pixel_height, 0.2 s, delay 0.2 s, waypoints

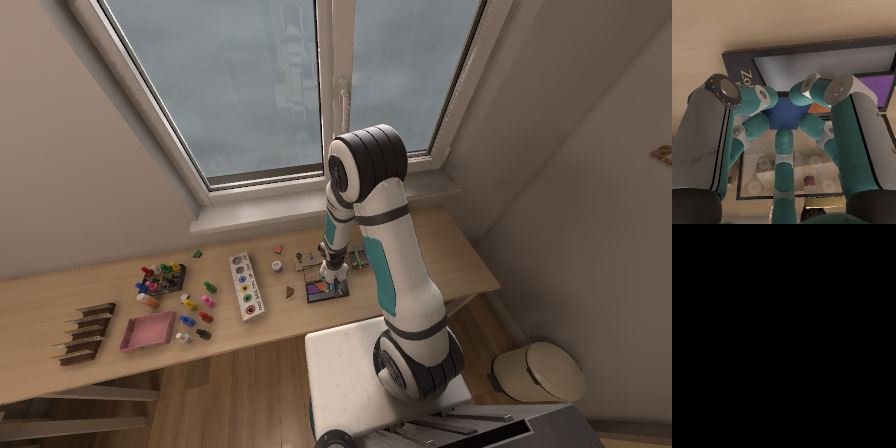R -5 850 393, 0 100 0, -67 0 75, 31, tips 0 -23 145, 22 -10 145, 13 18 145, -14 20 145, -22 -7 145. Base. Camera 907, 0 77 63, 100 0 0

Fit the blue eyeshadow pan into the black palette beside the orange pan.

R331282048500491500485t500505498i493505496m496494497r505492496l507502496 B499500500
